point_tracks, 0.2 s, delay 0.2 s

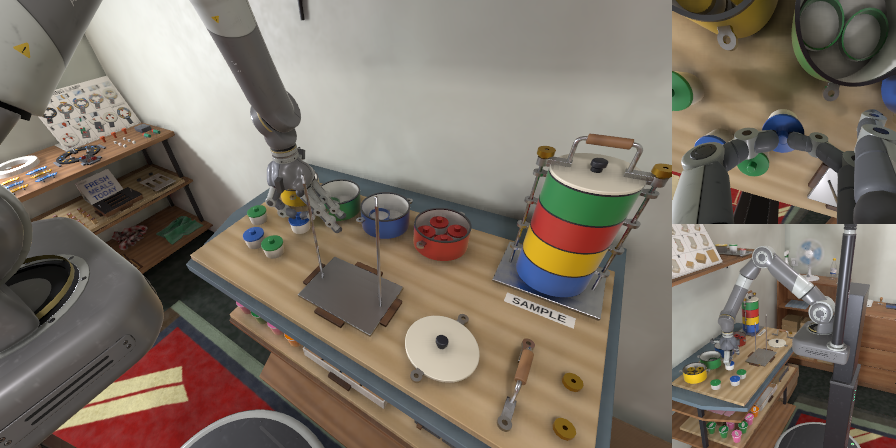R -97 -18 844, 10 77 63, 95 10 -28, 9, tips 0 -19 157, 30 107 171, 0 14 159, -30 113 166. Base. Camera 582, -11 -78 -62
0: (289.6, 177.3, 0.768)
1: (293.3, 215.7, 0.848)
2: (303.5, 216.8, 0.840)
3: (0.000, -0.019, 0.157)
4: (0.030, 0.107, 0.171)
5: (0.000, 0.014, 0.159)
6: (-0.030, 0.113, 0.166)
base: (0.000, 0.000, 0.000)

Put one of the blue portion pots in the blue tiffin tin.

0: (326.5, 151.1, 0.732)
1: (326.4, 192.6, 0.815)
2: (334.2, 192.2, 0.814)
3: (0.000, -0.014, 0.155)
4: (0.030, 0.108, 0.170)
5: (0.000, 0.006, 0.156)
6: (-0.030, 0.106, 0.171)
